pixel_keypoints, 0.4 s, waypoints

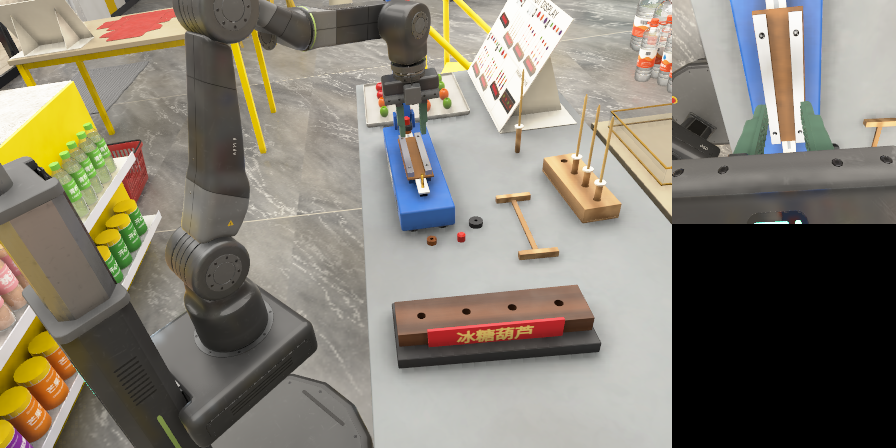R 165 -204 1090, 15 78 61, 99 -13 -7, 33. Base. Camera 664, -15 -79 -60

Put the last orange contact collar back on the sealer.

R584347404573432410599427410
